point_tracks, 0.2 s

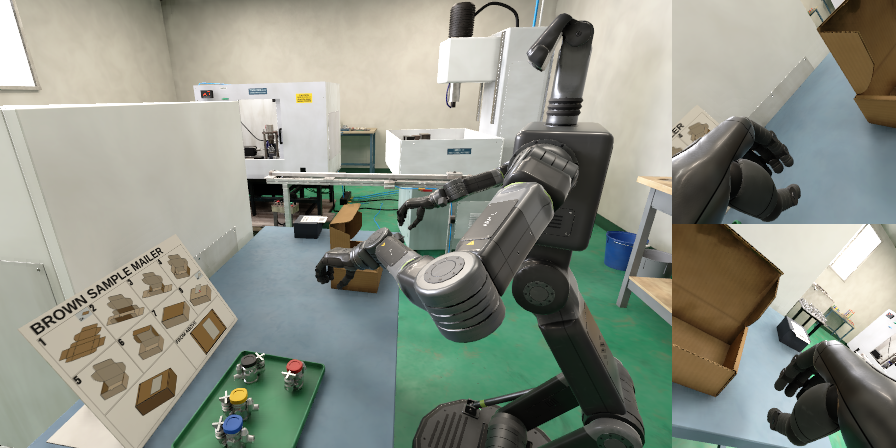R 268 3 1328, -30 83 46, -86 -45 26, 21, tips 15 29 124, 21 64 125, 4 65 126, -13 66 121, -28 67 109. L -3 153 935, -24 81 54, 72 52 -47, 20, tips 15 -29 124, 21 -64 125, 4 -65 125, -13 -65 122, -27 -67 110. Base. Camera 1409, -2 -94 -34
0: (417.9, 196.3, 1.272)
1: (410.0, 226.1, 1.323)
2: (400.3, 221.3, 1.333)
3: (0.015, 0.029, 0.124)
4: (0.021, 0.064, 0.125)
5: (0.004, 0.065, 0.126)
6: (-0.013, 0.066, 0.121)
7: (-0.028, 0.067, 0.109)
10: (345.3, 245.3, 0.871)
11: (339.5, 284.4, 0.926)
12: (328.7, 275.5, 0.945)
13: (0.015, -0.029, 0.124)
14: (0.021, -0.064, 0.125)
15: (0.004, -0.065, 0.125)
16: (-0.013, -0.065, 0.122)
17: (-0.027, -0.067, 0.110)
base: (0.000, 0.000, 0.000)

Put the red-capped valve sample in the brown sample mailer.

0: (417.3, 196.5, 1.271)
1: (409.5, 226.2, 1.322)
2: (399.8, 221.4, 1.332)
4: (0.022, 0.064, 0.125)
5: (0.004, 0.065, 0.125)
10: (344.4, 245.9, 0.870)
11: (338.7, 285.1, 0.925)
12: (327.9, 276.1, 0.944)
15: (0.004, -0.064, 0.125)
16: (-0.013, -0.066, 0.122)
17: (-0.027, -0.067, 0.109)
base: (0.003, 0.045, -0.069)
